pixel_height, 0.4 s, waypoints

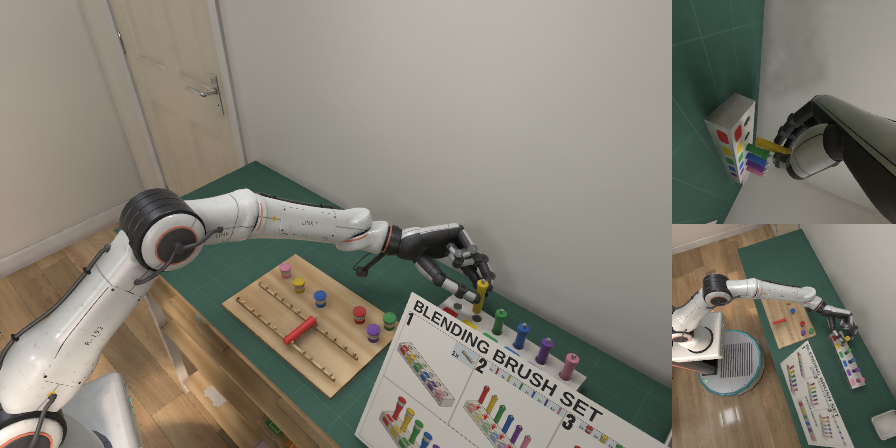R 263 737 698, 63 34 -69, 74 1 68, 12, tips 21 51 176, 33 84 178, 8 84 177, -14 61 79, -31 59 72. Camera 856, -3 62 79, 100 4 0

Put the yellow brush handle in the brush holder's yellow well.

R477293111500500499488t501516495i499491496m500493497r500500500l501499501
